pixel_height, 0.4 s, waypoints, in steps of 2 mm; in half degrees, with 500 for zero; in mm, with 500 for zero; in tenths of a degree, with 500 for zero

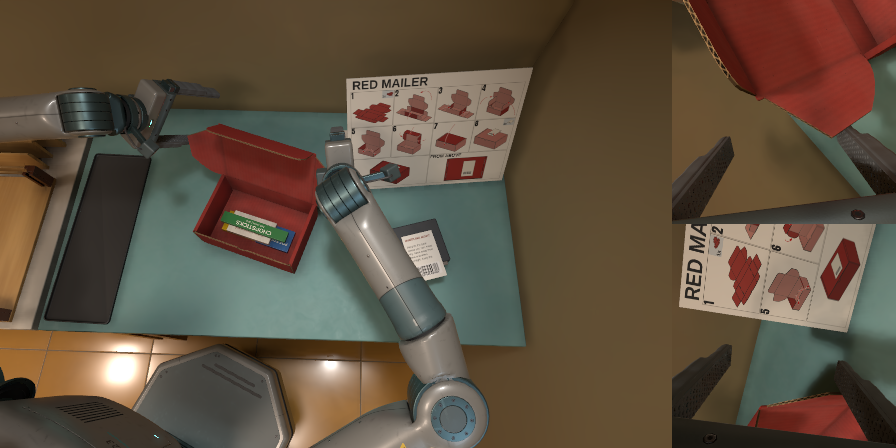R 7 734 417, -1 74 67, 10 67 -74, 115. L -306 734 528, 43 75 51, -55 66 -51, 115. Base. Camera 1759, 0 94 35, 100 0 0

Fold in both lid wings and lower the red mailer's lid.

R313170517500501502499 L206136517499499498499 B500500500
